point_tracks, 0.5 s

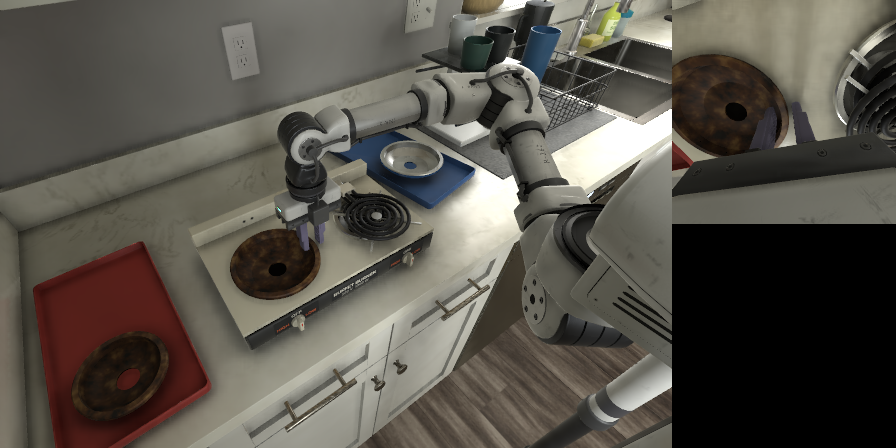R -48 31 704, 2 73 69, 83 -39 40, 23. Base. Camera 585, -1 -72 -69
0: (306.5, 190.5, 0.621)
1: (301.3, 243.2, 0.695)
2: (320.1, 234.2, 0.712)
base: (0.000, 0.000, 0.000)

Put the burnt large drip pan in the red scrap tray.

0: (306.5, 190.7, 0.621)
1: (306.4, 240.9, 0.700)
2: (315.1, 236.7, 0.707)
